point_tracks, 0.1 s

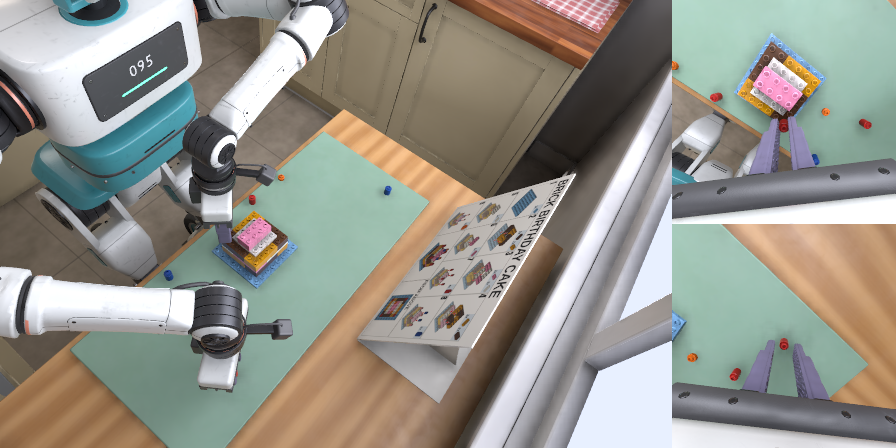R -182 251 787, -12 53 84, -8 84 -54, 30. L -218 16 887, -12 53 84, 12 85 -52, 14. Base. Camera 866, 12 -53 -84
0: (224.8, 346.0, 0.687)
1: (233.3, 352.8, 0.801)
2: (227.5, 381.5, 0.774)
10: (218.0, 195.7, 0.786)
11: (223.8, 238.7, 0.878)
12: (224.0, 223.7, 0.896)
base: (0.000, 0.000, 0.000)

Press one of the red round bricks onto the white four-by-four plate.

0: (225.6, 348.9, 0.699)
1: (233.9, 355.2, 0.813)
2: (228.3, 383.5, 0.786)
10: (218.4, 198.4, 0.793)
11: (224.2, 237.7, 0.889)
12: (224.2, 229.0, 0.899)
